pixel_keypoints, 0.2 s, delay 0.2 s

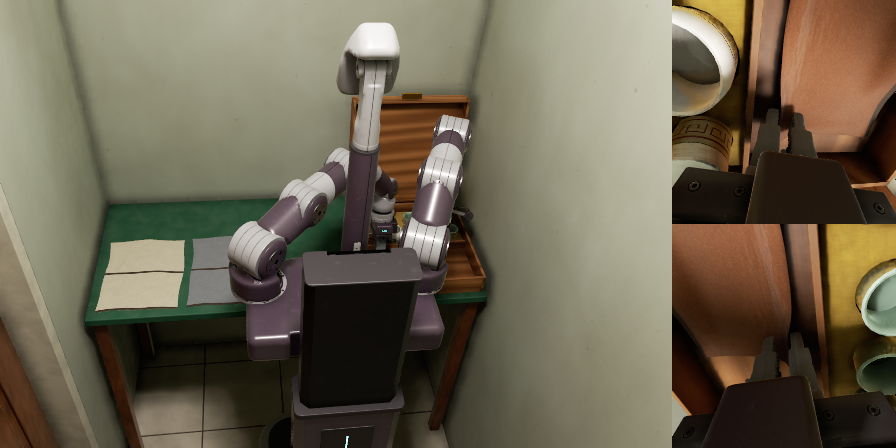R 302 84 1923, -3 87 49, -13 -49 86, 15. L 131 89 1902, -3 87 50, 13 50 -86, 13. Base. Camera 1350, 6 -75 -66

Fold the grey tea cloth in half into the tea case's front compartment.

R601487499598542501595535497 L544490499543547497541536501 B500500500
